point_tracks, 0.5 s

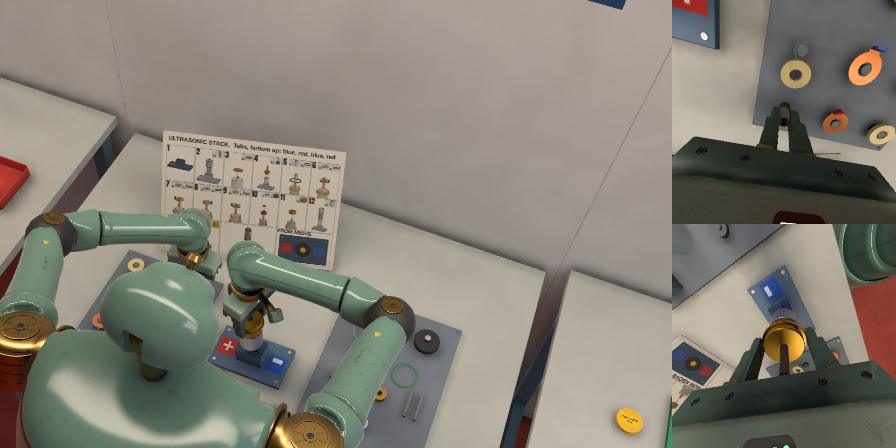R -177 201 1702, -6 60 80, -60 62 -51, 57. L -319 137 1888, -7 60 79, -94 -30 15, 14. Base. Camera 1641, 7 -60 -79
0: (248.5, 288.9, 1.607)
1: (261.8, 307.6, 1.722)
2: (237.5, 332.8, 1.683)
10: (192.9, 252.6, 1.793)
11: (189.7, 280.4, 1.891)
12: (203.1, 285.0, 1.886)
base: (0.000, 0.000, 0.000)

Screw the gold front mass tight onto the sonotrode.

0: (248.4, 288.4, 1.608)
1: (262.2, 311.2, 1.718)
2: (236.5, 329.0, 1.688)
10: (192.9, 252.6, 1.793)
11: (190.3, 280.6, 1.890)
12: (202.3, 284.7, 1.886)
base: (0.000, 0.000, -0.001)
